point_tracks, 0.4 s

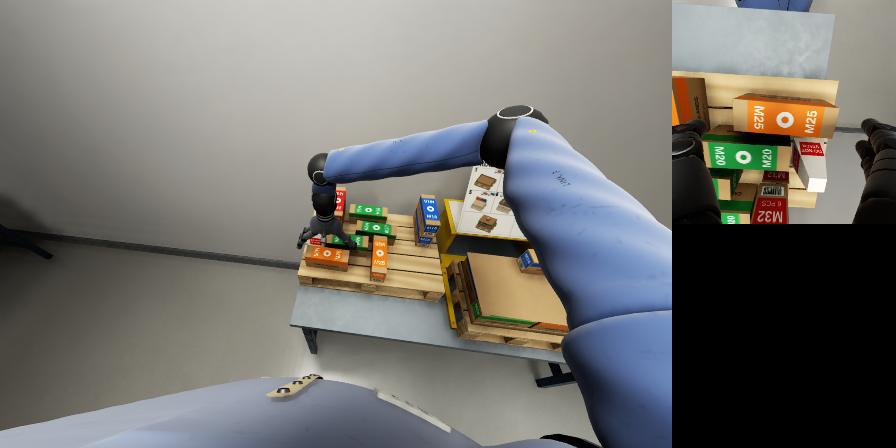R -34 88 919, 0 64 76, -99 -10 9, 152, tips 0 -108 166, 15 106 168, -15 106 168. Base. Camera 994, 0 -64 -77
0: (325.1, 226.0, 0.827)
1: (348.2, 248.0, 0.911)
2: (304.5, 243.2, 0.927)
3: (0.000, -0.108, 0.166)
4: (0.015, 0.106, 0.168)
5: (-0.015, 0.106, 0.168)
base: (0.000, 0.000, 0.000)

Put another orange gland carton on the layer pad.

0: (325.3, 230.6, 0.851)
1: (347.8, 252.0, 0.934)
2: (305.3, 246.2, 0.952)
3: (0.000, -0.108, 0.167)
